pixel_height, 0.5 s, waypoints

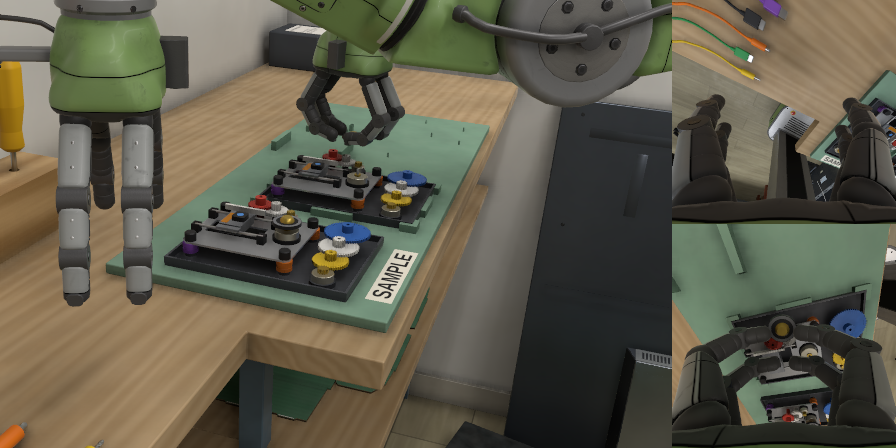R 32 306 967, -1 100 1, 87 1 -49, 21, tips 18 -20 131, 18 17 131, -18 13 129, -18 -13 129. L -136 232 498, 0 100 0, -15 0 99, 126, tips 18 74 147, 18 -74 147, -18 -74 147, -18 74 147. Base. Camera 374, 2 40 92, 100 -6 0

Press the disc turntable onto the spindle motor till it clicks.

R351165059499500500485t500503498i500495498m500500500r500500500 L118231143 B500500500
